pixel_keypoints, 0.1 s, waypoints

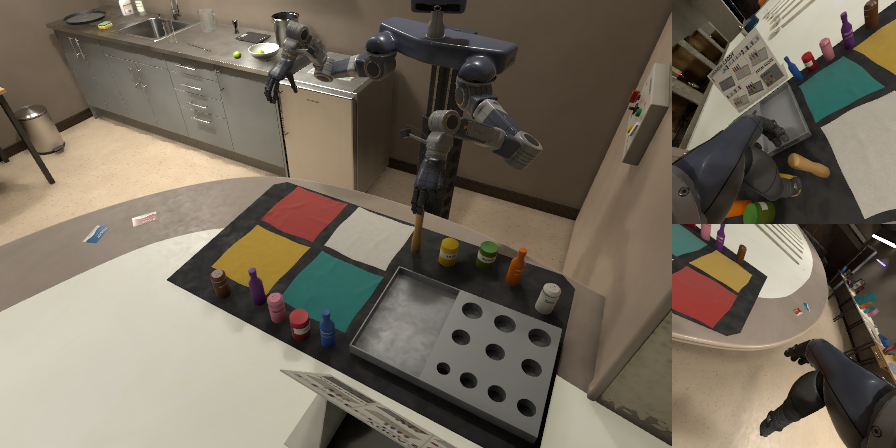R -205 -513 1668, 4 74 67, -69 51 -52, 96, tips 15 -12 123, 21 106 124, 4 106 125, -13 107 122, -28 104 102. L 251 -62 1231, 5 74 67, 40 -63 67, 57, tips 15 -11 124, 24 -83 126, 6 -83 125, -10 -40 67, -21 -39 60. Base. Camera 989, -4 -74 -67

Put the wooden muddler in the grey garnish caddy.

R444262500459299500437314500 L588419502587458502580481502t500500500i500500500m500500500r500501499l500501500
